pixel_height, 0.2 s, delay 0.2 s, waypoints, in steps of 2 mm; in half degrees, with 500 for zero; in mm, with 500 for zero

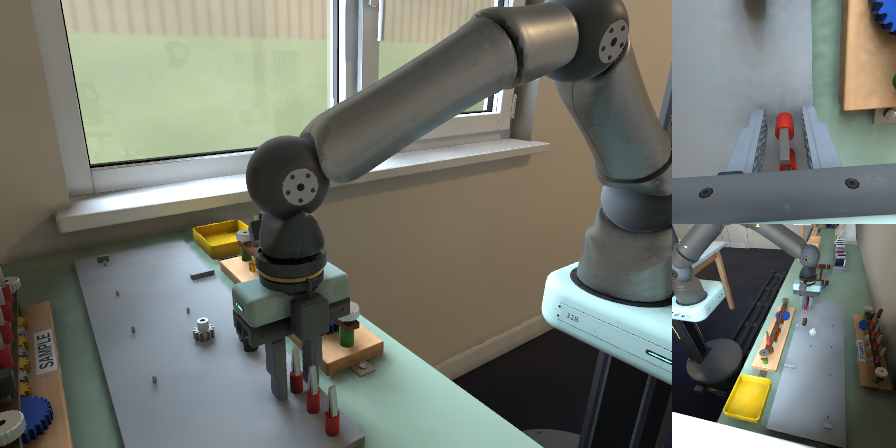R -44 323 413, 0 100 0, 83 0 55, 28. Camera 1143, 0 33 94, 100 0 0

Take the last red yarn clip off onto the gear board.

R294372414501500500500
